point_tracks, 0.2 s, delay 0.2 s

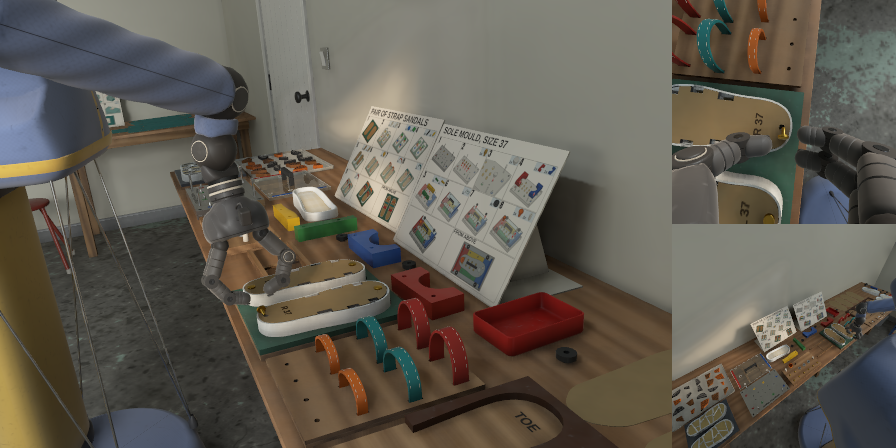R -134 127 992, 27 96 6, -90 28 -33, 27, tips 0 -25 159, 15 24 160, -15 24 160. Base. Camera 474, -9 -94 -32
0: (237.1, 229.9, 0.985)
1: (269.8, 292.6, 0.999)
2: (243.7, 301.4, 0.984)
3: (0.000, -0.025, 0.159)
4: (0.015, 0.024, 0.160)
5: (-0.015, 0.024, 0.160)
base: (0.000, 0.000, 0.000)

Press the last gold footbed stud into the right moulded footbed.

0: (234.0, 230.0, 0.994)
1: (267.4, 291.8, 1.007)
2: (243.2, 300.9, 0.983)
3: (0.000, -0.026, 0.159)
